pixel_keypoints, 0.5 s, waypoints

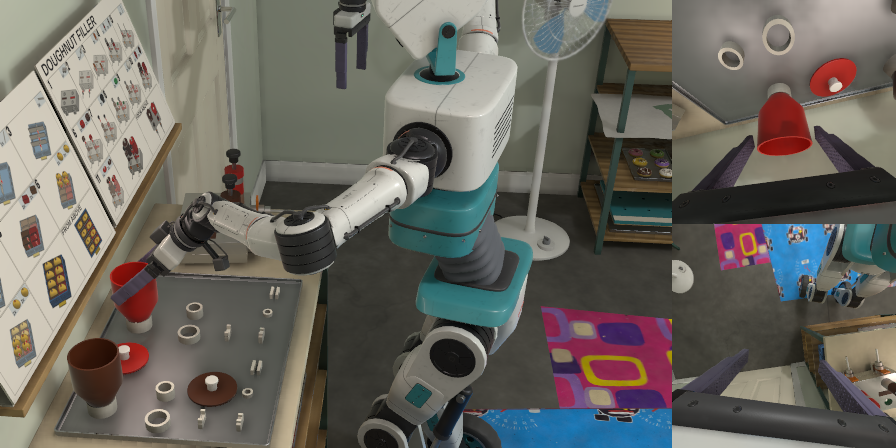R 39 -374 2214, -1 85 52, -37 48 -79, 128. L -404 111 1760, -69 52 50, -22 51 -83, 109. Base. Camera 1128, 1 -85 -52

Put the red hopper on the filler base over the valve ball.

L333537500287603508307563492 B500500500
